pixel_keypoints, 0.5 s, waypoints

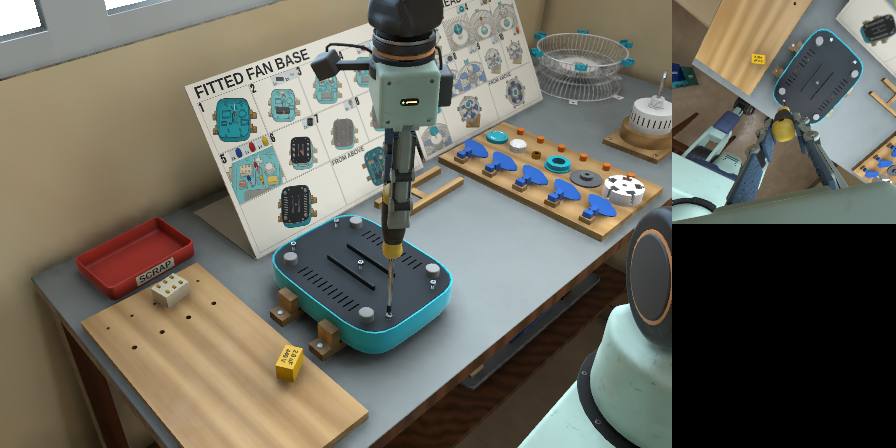R 72 -27 771, 2 80 59, -8 -59 80, 31. Base. Camera 1469, -1 -81 -59

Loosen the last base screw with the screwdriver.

R563330497543473514573459481 B500500500
